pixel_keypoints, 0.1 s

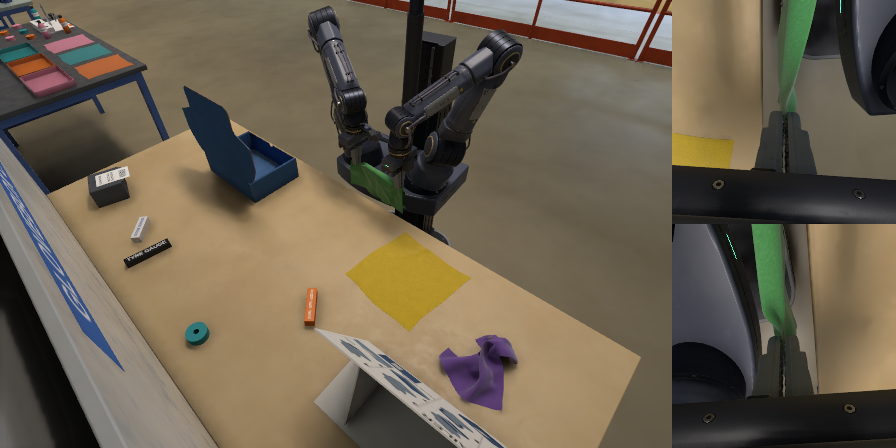R 72 -222 1311, 9 68 73, -74 54 -41, 2. L 200 -127 1202, 10 69 72, 74 -54 41, 2. Base. Camera 1675, -6 -71 -70

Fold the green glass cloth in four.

R518369514522410512519413515 L562404514563445513560449516 B500500500
